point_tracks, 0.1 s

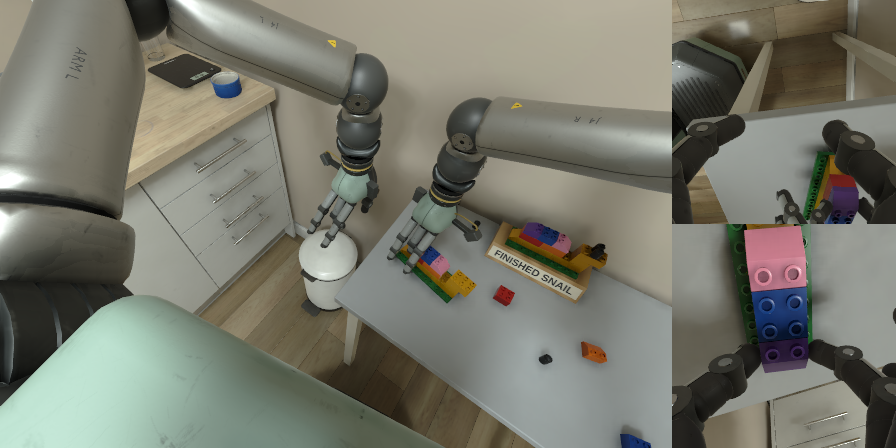R 197 46 658, -6 66 75, -76 46 -47, 30, tips 0 -24 144, 23 77 145, 0 23 146, -23 78 145. L 40 -20 652, 1 61 79, 76 -52 39, 53, tips 0 36 145, 23 -102 129, 0 -34 146, -23 -103 129. Base. Camera 625, 0 -60 -80
0: (438.1, 205.9, 0.569)
1: (427.2, 237.6, 0.670)
2: (413.8, 248.3, 0.647)
3: (0.000, -0.024, 0.144)
4: (0.023, 0.077, 0.145)
5: (0.000, 0.023, 0.146)
6: (-0.023, 0.078, 0.145)
10: (355.1, 175.3, 0.557)
11: (364.1, 206.4, 0.667)
12: (340.5, 222.7, 0.638)
13: (0.000, 0.036, 0.145)
14: (0.023, -0.102, 0.129)
15: (0.000, -0.034, 0.146)
16: (-0.023, -0.103, 0.129)
base: (0.000, 0.000, 0.000)

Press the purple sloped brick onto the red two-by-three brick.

0: (444.7, 198.0, 0.557)
1: (433.0, 231.1, 0.660)
2: (417.9, 242.7, 0.633)
3: (0.000, -0.027, 0.144)
4: (0.023, 0.079, 0.144)
5: (0.000, 0.026, 0.146)
6: (-0.023, 0.080, 0.144)
10: (355.1, 175.5, 0.557)
11: (364.2, 206.3, 0.667)
12: (340.3, 222.9, 0.638)
13: (0.000, 0.037, 0.145)
14: (0.023, -0.102, 0.130)
15: (0.000, -0.035, 0.146)
